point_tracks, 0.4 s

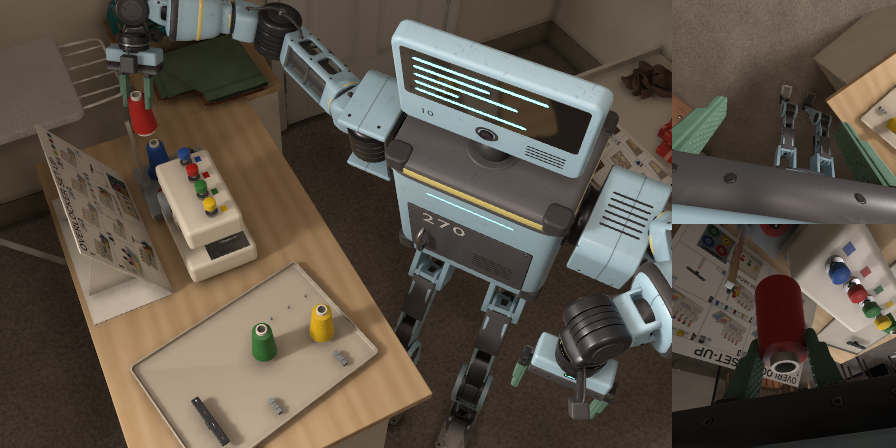R -443 -273 1557, -8 88 48, 99 13 -8, 39. L 343 266 1093, -2 61 79, -90 -36 25, 110. Base. Camera 1430, 1 -61 -79
0: (133.5, 47.4, 1.500)
1: (123.9, 99.3, 1.560)
2: (149.6, 102.5, 1.555)
10: (576.0, 357.7, 0.998)
11: (513.4, 375.7, 1.109)
12: (594.5, 410.3, 1.077)
base: (0.000, 0.000, 0.000)

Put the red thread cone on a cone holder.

0: (154.1, 83.9, 1.599)
1: (144.5, 130.3, 1.661)
2: (163.7, 134.6, 1.653)
10: (575.9, 357.8, 0.998)
11: (513.3, 375.9, 1.110)
12: (594.5, 410.4, 1.077)
